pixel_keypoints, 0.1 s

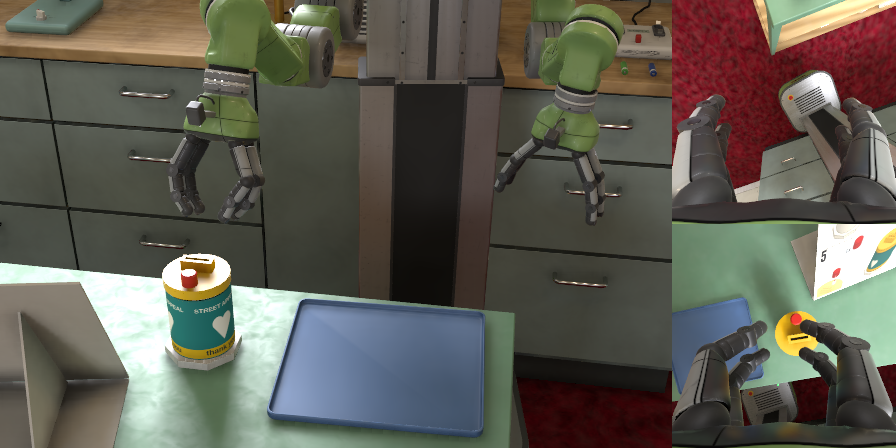R -163 -21 1270, -14 98 13, -95 -17 28, 36, tips 19 -26 146, 18 26 147, -18 26 147, -18 -26 146. L 326 -42 1480, -13 87 48, -85 -34 40, 126, tips 18 74 147, 18 -74 147, -18 -74 147, -18 74 147. Base. Camera 867, -1 -86 -52

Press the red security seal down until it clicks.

done
